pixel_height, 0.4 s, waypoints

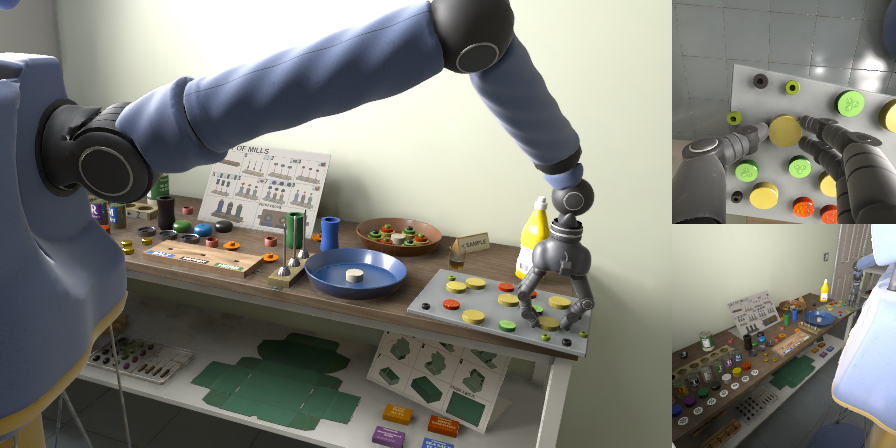R 473 543 1065, 0 100 0, -95 0 32, 39, tips 0 -32 176, 15 30 178, -15 31 178. Base. Camera 577, 1 32 95, 100 -5 0

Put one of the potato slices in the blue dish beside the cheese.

R550310048500500500485t500504499i500498500m500497499 B500500500
